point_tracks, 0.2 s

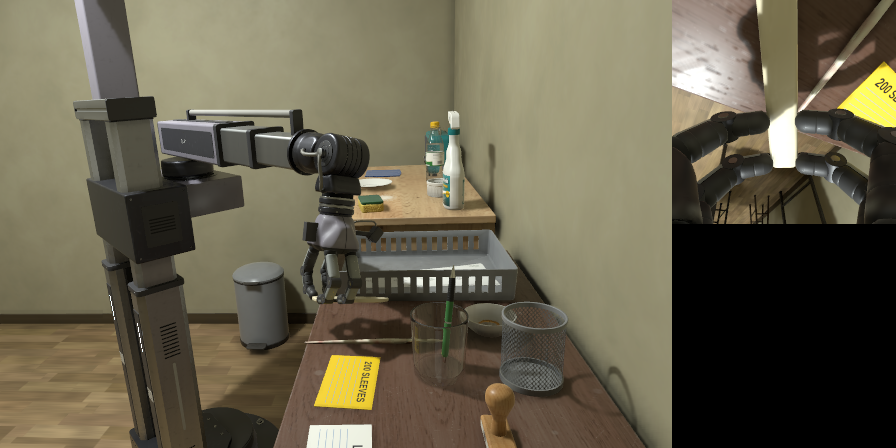R -15 133 818, -10 99 4, 44 8 -90, 17, tips 18 -17 129, 18 16 129, -18 16 129, -18 -17 129. Camera 402, -6 -96 -27
0: (333.0, 231.5, 0.813)
1: (321.3, 300.5, 0.834)
2: (330.6, 305.5, 0.801)
3: (0.018, -0.017, 0.129)
4: (0.018, 0.016, 0.129)
5: (-0.018, 0.016, 0.129)
6: (-0.018, -0.017, 0.129)

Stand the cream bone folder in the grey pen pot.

0: (339.4, 224.0, 0.807)
1: (319.8, 295.3, 0.794)
2: (326.2, 296.3, 0.775)
3: (0.018, -0.007, 0.124)
4: (0.018, -0.002, 0.119)
5: (-0.018, -0.002, 0.119)
6: (-0.018, 0.002, 0.119)
